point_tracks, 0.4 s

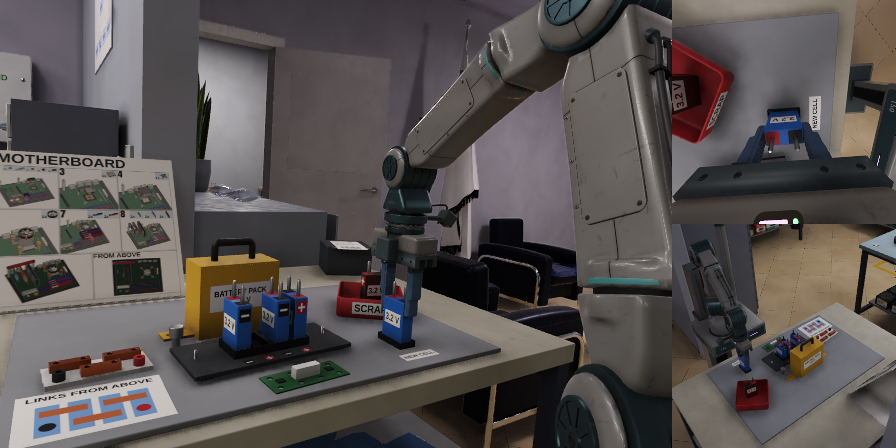R 104 133 762, -6 99 12, 54 14 -83, 50. Base. Camera 289, 6 -99 -12
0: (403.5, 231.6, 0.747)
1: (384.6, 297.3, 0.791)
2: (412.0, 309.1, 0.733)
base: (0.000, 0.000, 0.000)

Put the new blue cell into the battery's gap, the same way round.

0: (404.0, 224.8, 0.746)
1: (386.2, 291.5, 0.787)
2: (411.2, 301.7, 0.734)
